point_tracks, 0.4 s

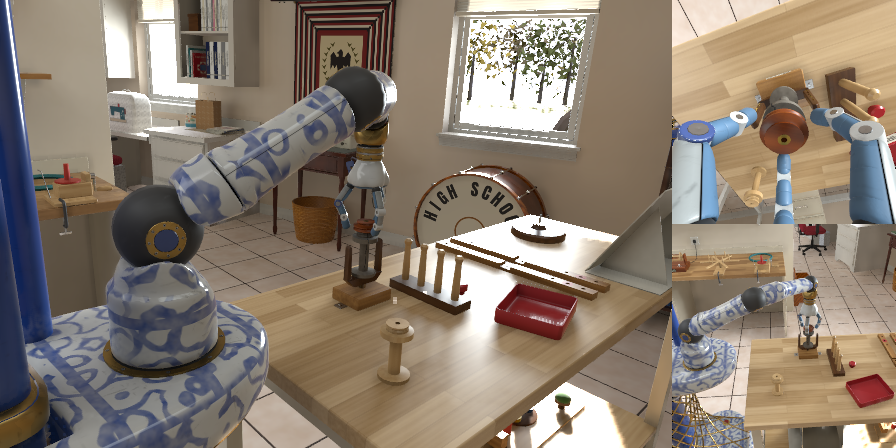R 67 1 1168, -4 96 29, 99 6 -8, 69, tips 0 -43 146, 36 21 146, -37 21 146. Base. Camera 518, 4 -96 -29
0: (367.8, 171.0, 1.133)
1: (345.2, 222.1, 1.172)
2: (384.6, 224.6, 1.164)
3: (0.000, -0.043, 0.146)
4: (0.036, 0.021, 0.146)
5: (-0.037, 0.021, 0.146)
base: (0.000, 0.000, 0.000)

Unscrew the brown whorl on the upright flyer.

0: (367.9, 171.1, 1.133)
1: (353.3, 218.4, 1.203)
2: (377.1, 228.8, 1.133)
3: (0.000, -0.044, 0.146)
